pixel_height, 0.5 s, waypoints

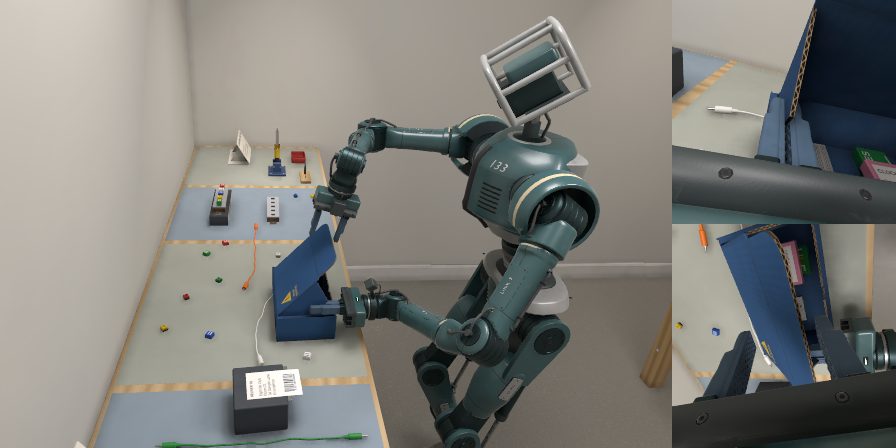R 9 669 1225, -26 96 -3, 96 26 11, 56. L -7 810 1096, -99 -2 -14, -14 -1 99, 2. Base. Camera 906, 3 46 89, 100 -6 0

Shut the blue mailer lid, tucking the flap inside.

R317232249500498499500 L313307096501500500498 B500500500
